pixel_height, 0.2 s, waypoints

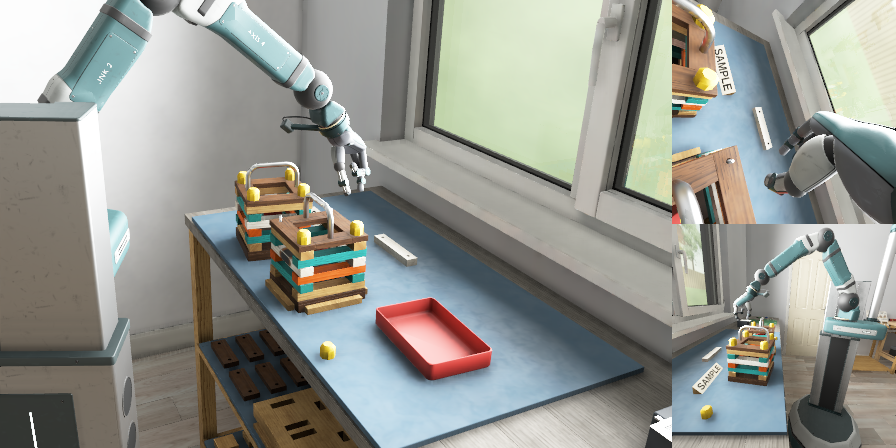R 53 497 1406, 16 96 -25, 60 11 80, 20, tips 15 22 124, 15 71 125, 6 44 74. Base. Camera 714, 1 38 92, 100 -3 0

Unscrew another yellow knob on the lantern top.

R356192224498504498499t501500500i500500500m500500500 B500500500
